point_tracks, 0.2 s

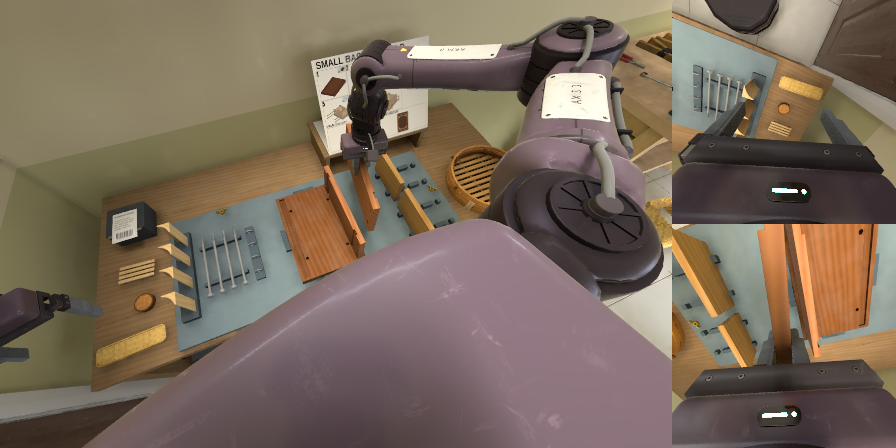R 70 -155 722, 0 48 88, -98 17 -10, 18. L -495 193 451, 0 48 88, -80 52 -28, 110. Base. Head -36 61. Camera 823, 0 -48 -88
0: (363.7, 135.9, 0.616)
1: (365.8, 167.7, 0.724)
2: (352.9, 169.7, 0.720)
10: (-27.9, 322.2, 0.345)
11: (14.4, 355.6, 0.432)
12: (96.0, 308.6, 0.469)
base: (0.000, 0.000, 0.000)
head: (-0.636, 1.071)

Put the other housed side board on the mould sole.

0: (341.4, 142.5, 0.602)
1: (343.8, 174.4, 0.708)
2: (336.9, 175.8, 0.706)
10: (-28.4, 322.6, 0.345)
11: (14.1, 355.8, 0.433)
12: (95.7, 308.9, 0.469)
